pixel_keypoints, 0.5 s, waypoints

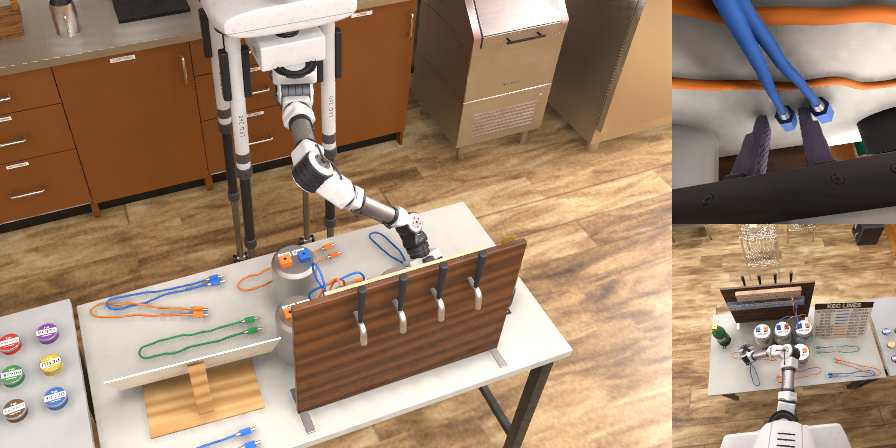R 298 204 2191, 37 92 13, 83 -39 40, 29. Base. Camera 2450, 1 -71 -71

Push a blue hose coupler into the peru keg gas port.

R583545500595601502599597497 B500500500
